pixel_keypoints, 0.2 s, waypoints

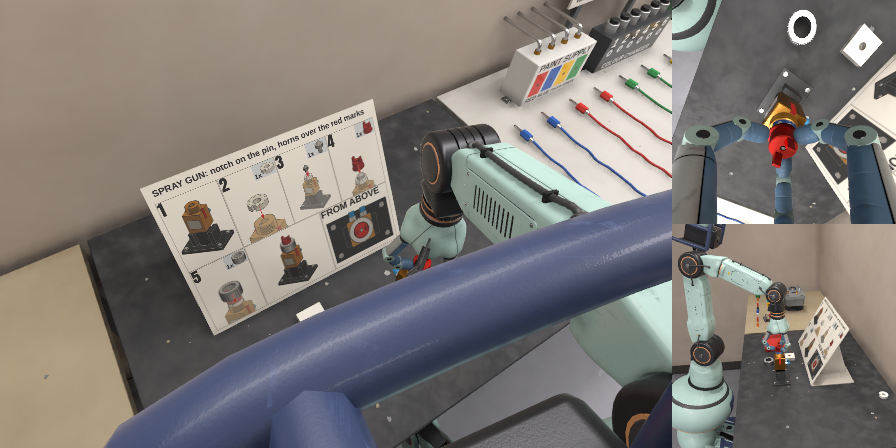R 139 68 711, -2 57 82, -59 -67 45, 28, tips 0 -26 133, 18 10 133, -18 10 134. Camera 772, 2 -57 -82

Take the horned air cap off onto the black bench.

R598497500592575502574546498t500505499i500500499m500500499
